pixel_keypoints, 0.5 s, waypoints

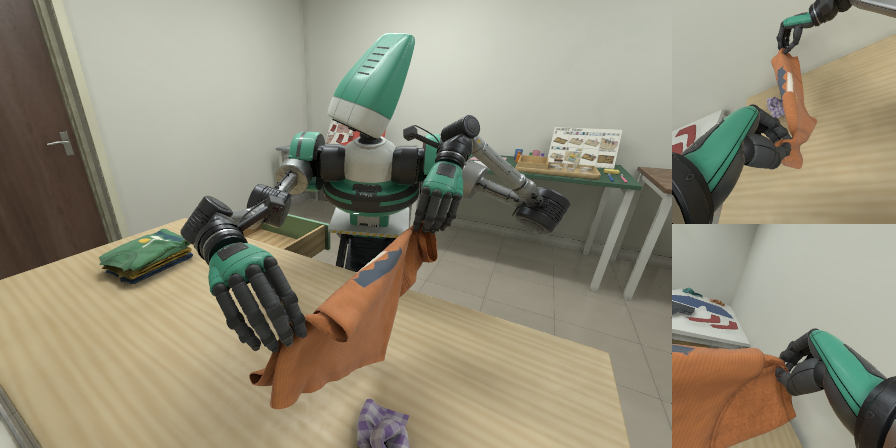R -53 124 365, 52 85 -11, 31 -30 -90, 0, tips 17 43 122, 21 59 126, 4 57 125, -12 53 122, -28 55 110. L 179 0 653, -21 91 36, 34 -27 90, 0, tips 15 -47 121, 21 -59 126, 3 -55 124, -12 -52 122, -28 -54 109. Base. Camera 1286, -1 -92 -38

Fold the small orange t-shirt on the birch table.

R408550523453677529457678519t500512495i499489496m501497499r500501500l500501500 L600433517582512516581516516t502490495i500510496m500504498r500500500l500499500 B500500500
